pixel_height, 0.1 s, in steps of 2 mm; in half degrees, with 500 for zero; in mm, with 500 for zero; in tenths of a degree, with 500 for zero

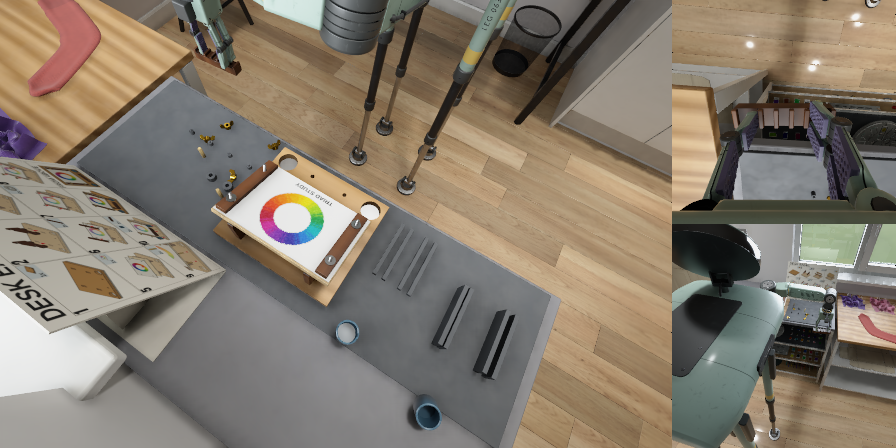R -266 534 659, 0 100 0, 88 0 -47, 59. Base. Camera 1375, 4 92 38, 100 -5 0

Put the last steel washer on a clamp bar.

R194058431499504500491 B500500500
